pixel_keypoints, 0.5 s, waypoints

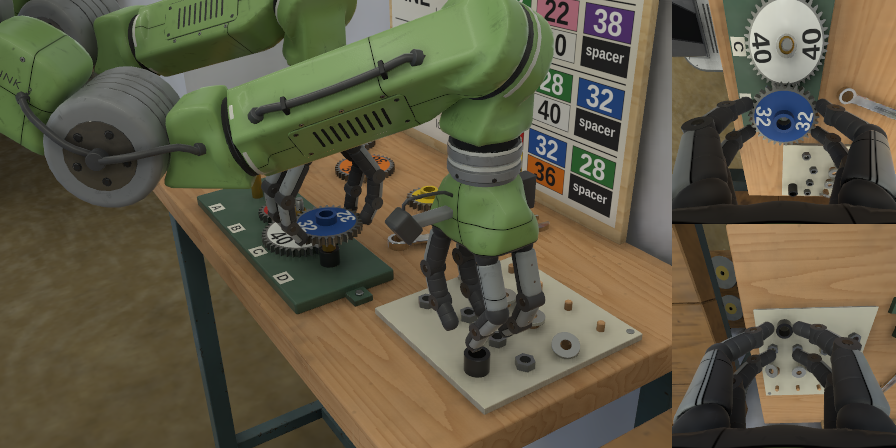R 131 88 666, 6 88 47, -48 -39 79, 20, tips 19 -18 147, 18 18 147, -18 17 146, -18 -18 147. L -11 -8 844, 6 88 47, 88 -27 39, 68, tips 18 42 146, 18 -42 146, -18 -42 146, -18 42 146. Base. Camera 466, -7 -88 -47

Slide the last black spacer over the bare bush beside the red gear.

R644481505656671502626635507t500500500m500500500r500500500 L482346503517478499462503506t500478496i500536492m500537491r500463491 B500500500
